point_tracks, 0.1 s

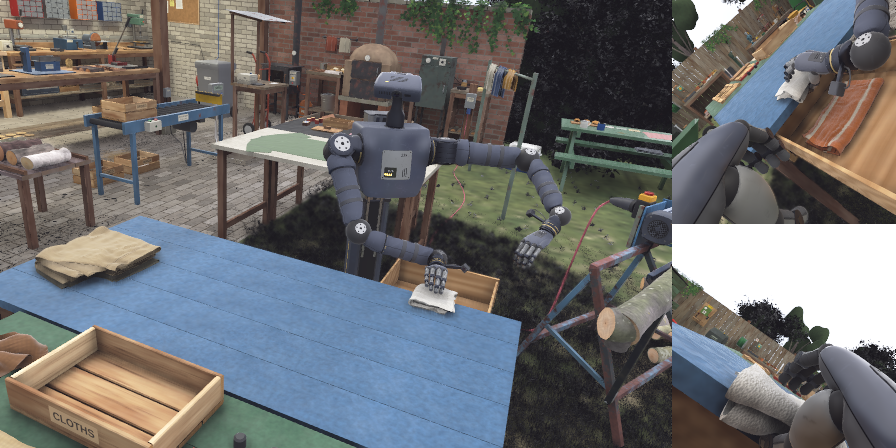R 338 235 1633, -23 82 -53, -6 -56 -83, 56, tips 15 12 124, 21 83 125, 4 83 125, -12 84 122, -27 81 109. L 665 140 1762, -29 93 22, 75 8 66, 52, tips 15 -13 124, 21 -80 125, 4 -81 125, -12 -81 122, -28 -83 109. Base. Camera 1621, 9 -92 -38
0: (441.5, 262.9, 1.696)
1: (435.9, 298.9, 1.664)
2: (438.5, 288.9, 1.601)
3: (0.015, 0.012, 0.124)
4: (0.021, 0.083, 0.125)
5: (0.004, 0.083, 0.125)
6: (-0.012, 0.084, 0.122)
7: (-0.027, 0.081, 0.109)
10: (533.9, 231.0, 1.736)
11: (526.2, 262.4, 1.786)
12: (516.1, 261.9, 1.739)
13: (0.015, -0.013, 0.124)
14: (0.021, -0.080, 0.125)
15: (0.004, -0.081, 0.125)
16: (-0.012, -0.081, 0.122)
17: (-0.028, -0.083, 0.109)
base: (0.000, 0.000, 0.000)

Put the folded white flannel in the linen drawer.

0: (441.6, 261.9, 1.697)
1: (436.1, 297.3, 1.662)
2: (438.5, 288.3, 1.605)
3: (0.015, 0.016, 0.124)
4: (0.021, 0.078, 0.125)
5: (0.004, 0.078, 0.125)
6: (-0.012, 0.079, 0.122)
7: (-0.027, 0.076, 0.109)
10: (533.9, 231.0, 1.736)
11: (526.2, 262.4, 1.786)
12: (516.1, 261.9, 1.738)
13: (0.015, -0.012, 0.124)
